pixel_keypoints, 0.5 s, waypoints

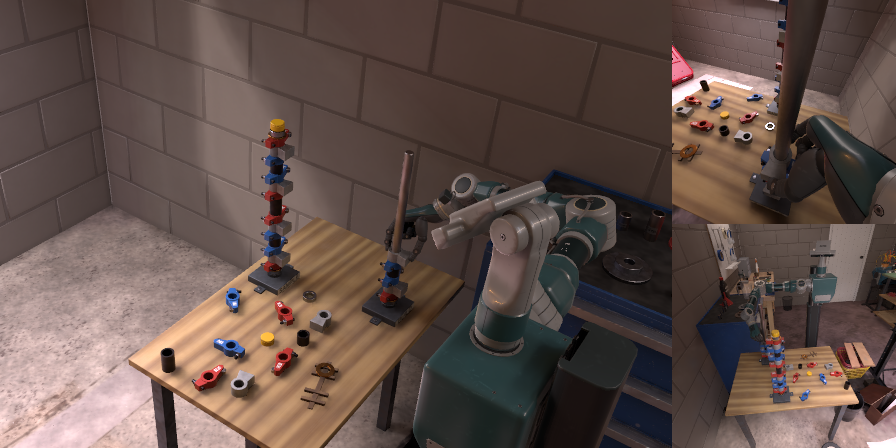R 157 65 1792, -34 93 15, -82 -37 43, 33, tips 15 13 124, 14 78 125, 6 45 63, -10 43 56, -22 42 51. Base. Camera 1248, 6 -82 -57

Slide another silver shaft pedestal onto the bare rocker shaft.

R580469500574545499552531501t500496500i500504500m500499501r500499500l501499500 B500500500
